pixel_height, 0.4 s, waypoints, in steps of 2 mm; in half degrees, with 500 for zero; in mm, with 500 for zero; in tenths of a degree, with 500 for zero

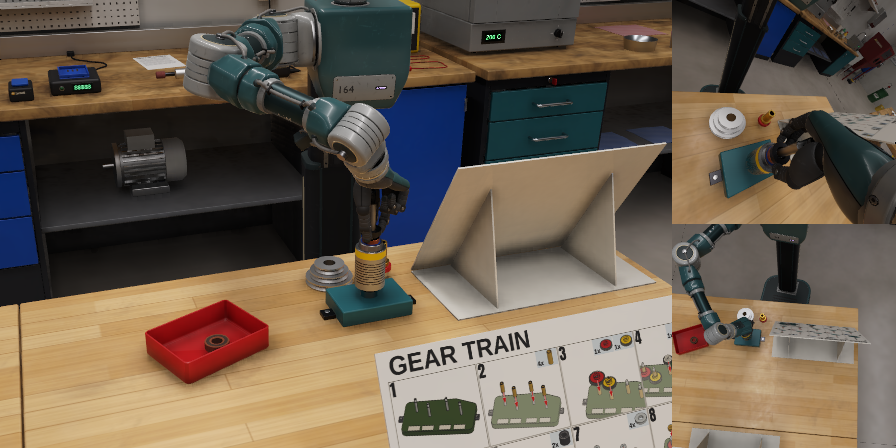R 68 567 1242, 0 100 -1, 42 1 91, 29, tips 13 24 124, 24 69 125, 6 68 124, -10 41 58, -21 40 52. Base. Camera 1583, 1 41 91, 100 -1 0

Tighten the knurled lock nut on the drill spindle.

R370227508500603498485t505516497i499492498m500495499r500501499l500500499 B500500500
